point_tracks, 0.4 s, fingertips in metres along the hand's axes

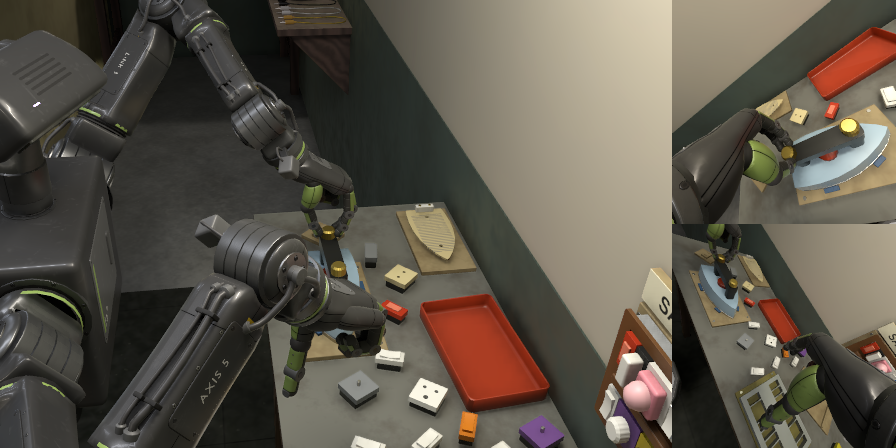R -6 151 808, -3 83 55, 72 -37 59, 96, tips 15 -12 123, 23 106 124, 6 106 125, -10 40 66, -21 39 60. L -13 7 1184, -2 84 54, -95 15 -27, 16, tips 15 -31 124, 23 -61 126, 7 -61 125, -10 -43 56, -22 -42 51. Base. Camera 782, 3 -84 -55
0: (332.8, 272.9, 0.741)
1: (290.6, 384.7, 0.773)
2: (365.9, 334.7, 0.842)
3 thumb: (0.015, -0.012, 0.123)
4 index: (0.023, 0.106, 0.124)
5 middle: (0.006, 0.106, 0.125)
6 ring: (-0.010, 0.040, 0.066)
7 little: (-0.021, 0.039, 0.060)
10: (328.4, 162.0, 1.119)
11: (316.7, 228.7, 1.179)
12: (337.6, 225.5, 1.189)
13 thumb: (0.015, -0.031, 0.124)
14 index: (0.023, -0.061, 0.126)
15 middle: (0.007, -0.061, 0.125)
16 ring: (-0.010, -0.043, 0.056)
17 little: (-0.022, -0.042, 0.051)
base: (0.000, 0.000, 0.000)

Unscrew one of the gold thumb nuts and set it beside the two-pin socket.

0: (332.8, 273.6, 0.740)
1: (290.5, 385.5, 0.772)
2: (365.9, 335.4, 0.841)
5 middle: (0.005, 0.106, 0.125)
6 ring: (-0.010, 0.040, 0.067)
10: (329.6, 162.3, 1.117)
11: (324.9, 230.4, 1.175)
12: (330.5, 224.3, 1.191)
13 thumb: (0.017, -0.045, 0.119)
14 index: (0.022, -0.053, 0.123)
15 middle: (0.006, -0.055, 0.123)
16 ring: (-0.010, -0.044, 0.056)
